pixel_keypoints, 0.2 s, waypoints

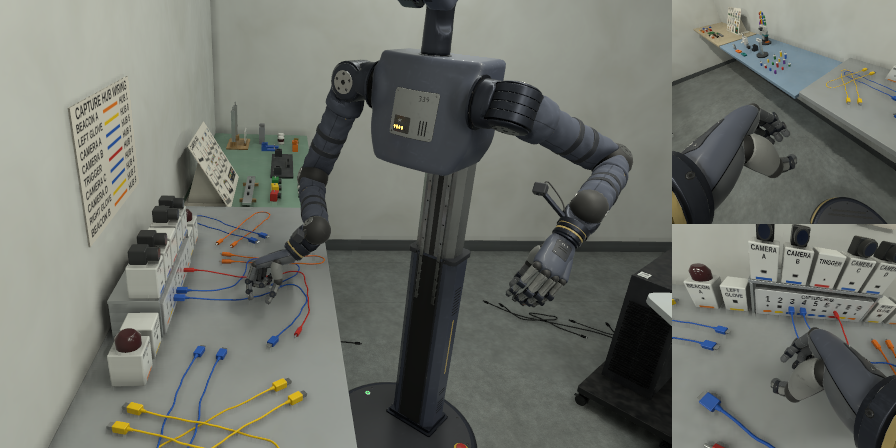R -193 184 1354, -21 98 -7, -96 -19 18, 17, tips 15 24 124, 15 70 125, 6 43 74, -10 40 66, -22 39 60. L 364 130 1090, -53 69 49, 33 -36 87, 30, tips 15 -24 124, 21 -69 125, 4 -69 125, -12 -70 122, -27 -72 109. Base. Camera 776, 5 -92 -40

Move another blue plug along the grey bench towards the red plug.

R432528529425595535416592535t500500500i500500500m500500500r500500499l500500500 L719535500t500500500i500500500m500500500r500500500l500500500 B500500500
